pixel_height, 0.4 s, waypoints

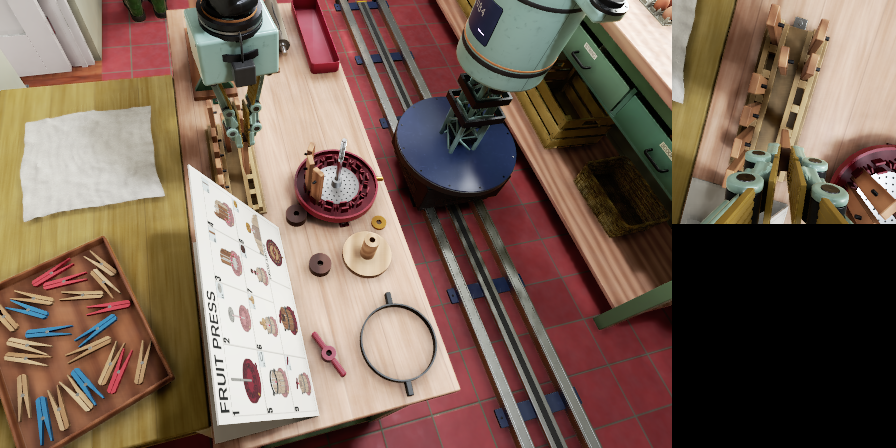R -110 641 553, -1 100 -1, 92 1 39, 9. Camera 816, 9 87 49, 99 -11 0

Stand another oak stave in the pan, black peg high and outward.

R267118182501431499491
